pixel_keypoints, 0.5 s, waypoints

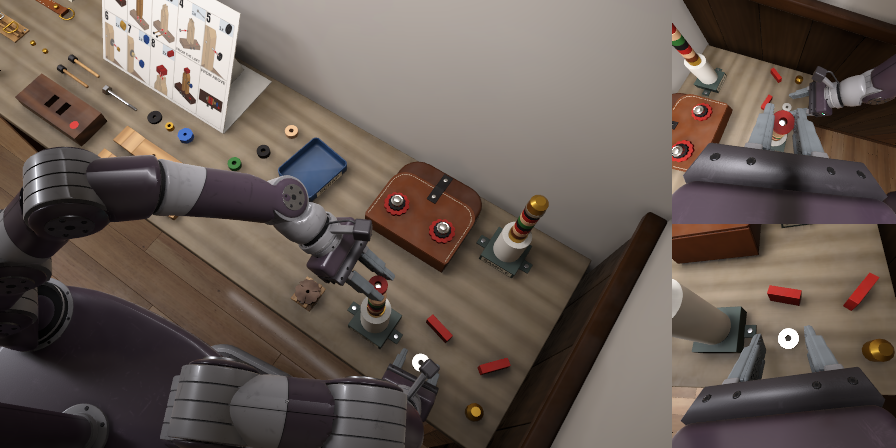R 157 270 1026, 35 -26 90, 89 40 -22, 55. L 70 97 870, 67 58 46, -49 81 -32, 29. Base. Camera 1104, -4 -40 -91

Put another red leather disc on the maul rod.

R566761500 L492527507539597512544582501 B500500500
